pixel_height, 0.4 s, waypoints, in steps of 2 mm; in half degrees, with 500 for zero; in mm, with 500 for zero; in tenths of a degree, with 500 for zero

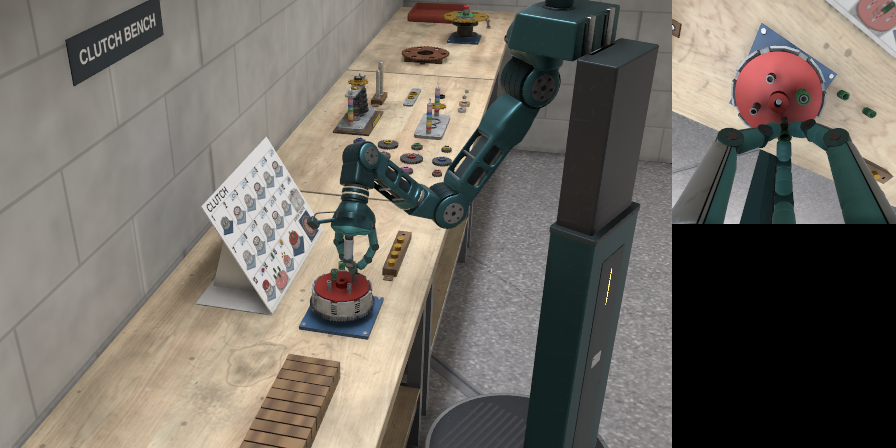R 25 929 1540, 0 100 0, 27 0 96, 12, tips 0 -13 152, 13 7 152, -13 7 152. Base. Camera 1905, -1 47 88, 100 2 0

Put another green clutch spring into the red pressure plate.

R353265486500500500488t500507497i490494495m510494495
